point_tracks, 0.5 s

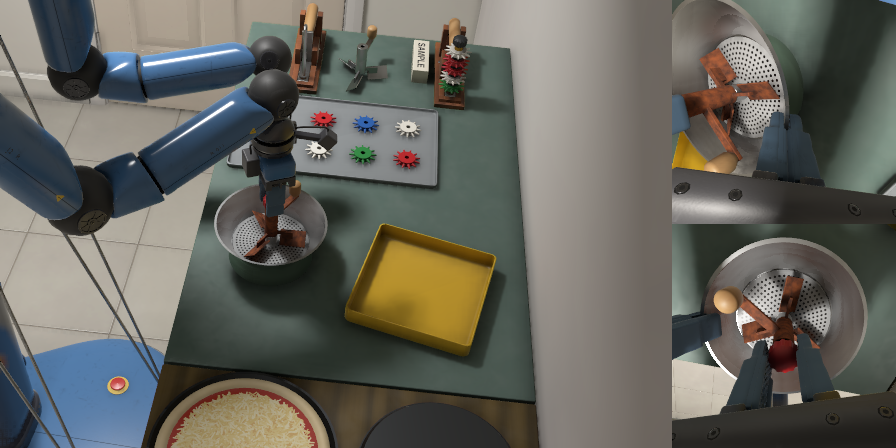R -107 -38 1520, -6 68 73, 33 70 -63, 27. L -116 -67 1622, -2 96 28, -9 -28 96, 4. Base. Camera 1217, 6 -68 -73
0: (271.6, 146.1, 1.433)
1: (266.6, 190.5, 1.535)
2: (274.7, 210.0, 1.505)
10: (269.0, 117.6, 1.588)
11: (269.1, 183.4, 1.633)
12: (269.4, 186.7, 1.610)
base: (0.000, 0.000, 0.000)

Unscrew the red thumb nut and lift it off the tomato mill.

0: (271.3, 146.6, 1.433)
1: (279.8, 189.4, 1.540)
2: (260.6, 212.1, 1.501)
10: (269.2, 118.1, 1.586)
11: (269.1, 183.7, 1.633)
12: (269.3, 186.7, 1.613)
